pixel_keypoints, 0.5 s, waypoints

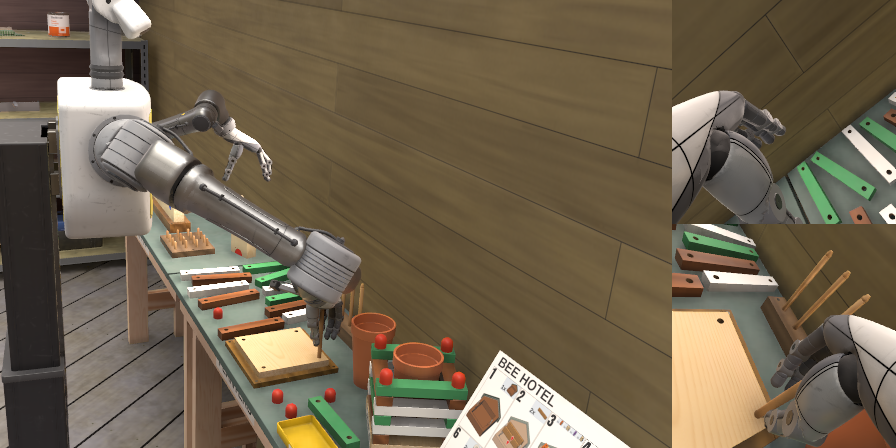R -39 271 1777, -5 93 35, 42 -30 86, 24, tips 15 31 134, 25 70 136, 6 71 135, -11 71 131. L -262 -138 2158, -7 94 32, -94 5 -34, 104, tips 9 10 133, 25 -112 135, 7 -113 135, -11 -113 131. Camera 926, 7 -94 -33

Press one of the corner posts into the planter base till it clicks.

R487563489481635491488626487t500500500i500500500m500500500r500500500 L412369500
